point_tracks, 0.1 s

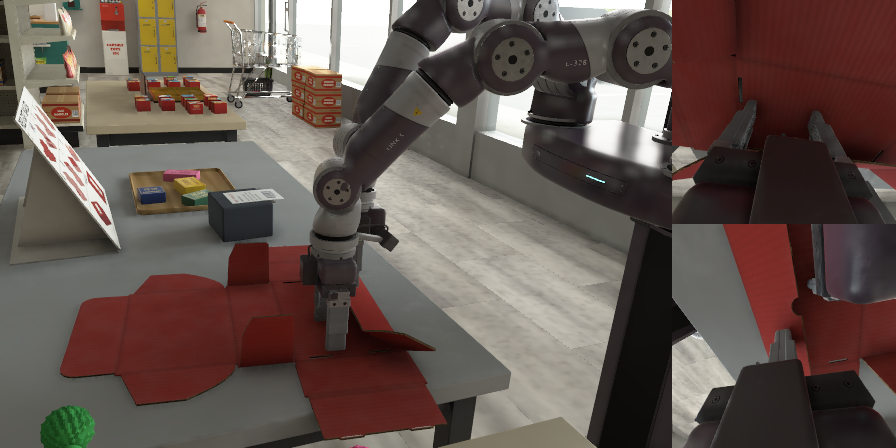R 26 91 1006, -3 97 23, -98 2 -21, 0. L -10 155 906, -5 94 34, -22 -34 91, 76. Base. Camera 472, 4 -94 -34
0: (353.3, 207.1, 0.979)
1: (356.3, 277.2, 1.008)
2: (344.7, 277.7, 1.004)
10: (332.2, 252.4, 0.865)
11: (322.0, 310.7, 0.950)
12: (335.3, 342.7, 0.862)
base: (0.000, 0.000, 0.000)

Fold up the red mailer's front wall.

0: (352.6, 211.0, 0.982)
1: (356.0, 280.8, 1.011)
2: (344.4, 281.3, 1.007)
10: (333.9, 259.9, 0.869)
11: (324.4, 317.1, 0.954)
12: (337.3, 349.8, 0.866)
